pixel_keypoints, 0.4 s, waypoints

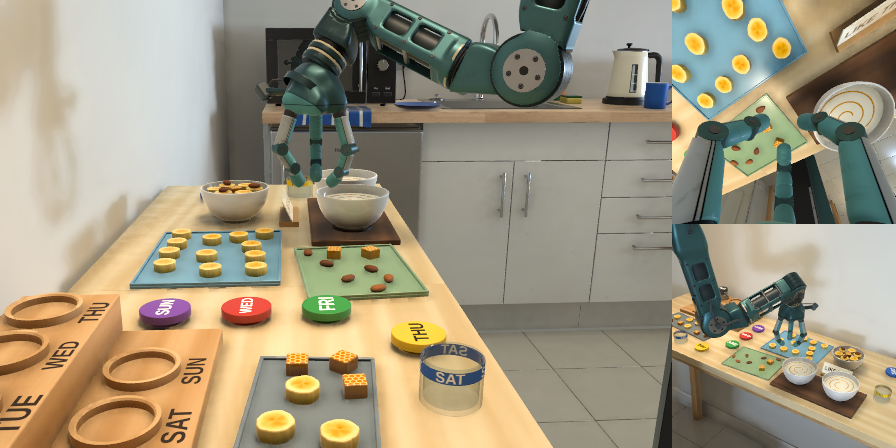R -30 -72 931, 0 97 26, 86 -13 50, 37, tips 0 -27 152, 23 13 152, -23 13 152. Base. Camera 1109, 0 -96 -26

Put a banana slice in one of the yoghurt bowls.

R479302499462428498497422500t500500500i500500500m500500500 B553502544
